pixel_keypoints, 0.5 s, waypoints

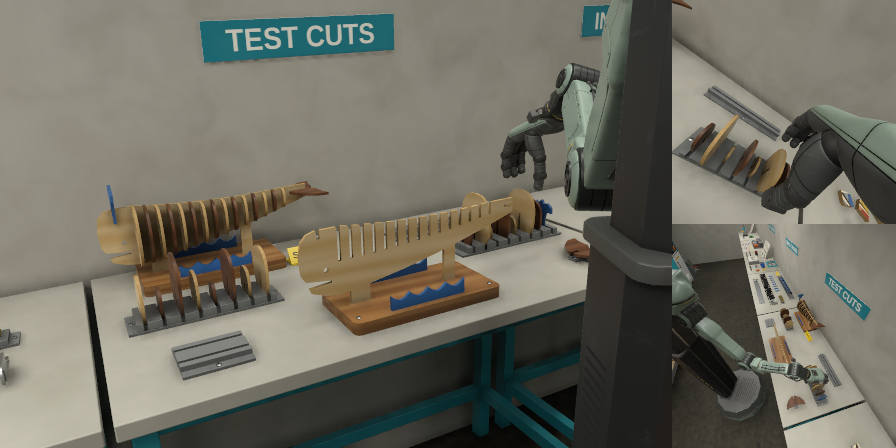R 441 -111 1370, 5 92 38, -35 -34 87, 86, tips 19 4 149, 27 109 150, 5 108 150, -16 109 145. Base. Camera 1307, -5 -95 -31

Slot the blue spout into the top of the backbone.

R712380561721461559691439559t500500500i500500500m500500500r500500500 B500500500
